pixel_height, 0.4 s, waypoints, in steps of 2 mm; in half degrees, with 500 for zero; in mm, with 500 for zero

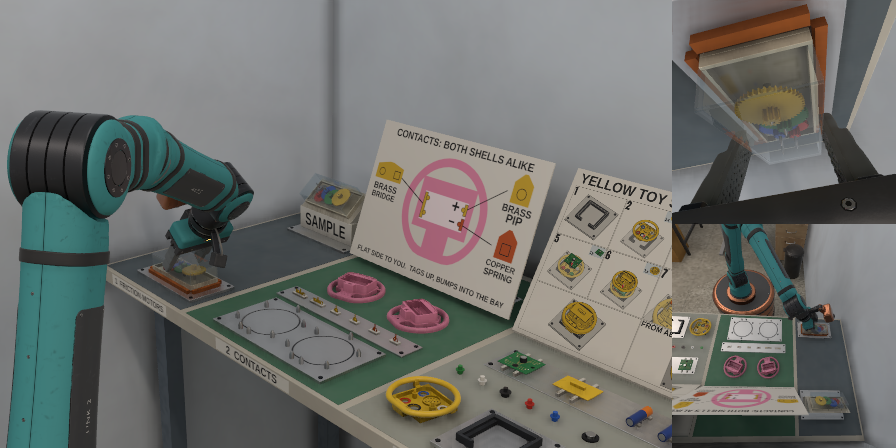R -286 670 1652, -42 77 48, -75 0 -66, 59. Camera 1513, 0 34 94, 100 -1 0

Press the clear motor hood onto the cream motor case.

R183260420500500500514
